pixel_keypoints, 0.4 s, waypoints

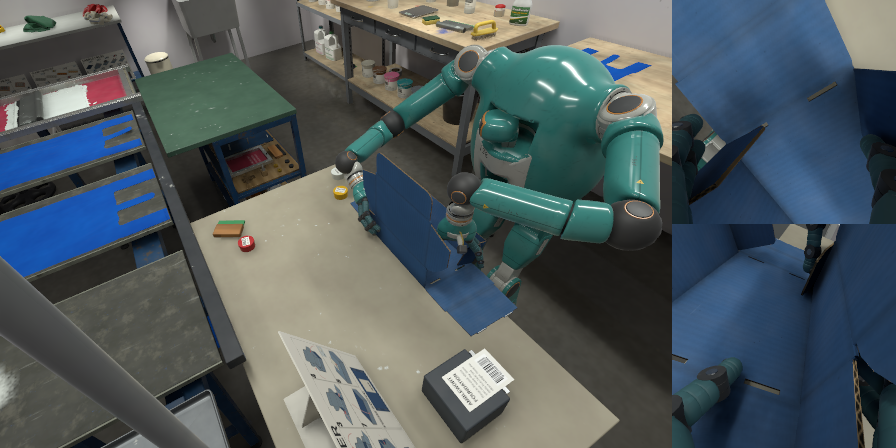R 145 3 1113, 48 84 -25, -73 23 -64, 69, tips 0 -43 145, 12 43 147, -12 43 147. L 300 92 970, 9 72 69, -99 -2 15, 126, tips 0 73 146, 12 -74 147, -12 -75 147. Base. Camera 817, -9 -72 -69

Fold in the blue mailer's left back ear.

R528456509557500513536511508t500493501i500494500m500500500 L618503500584551500641553500t500502499i500500500m500501500 B500500500
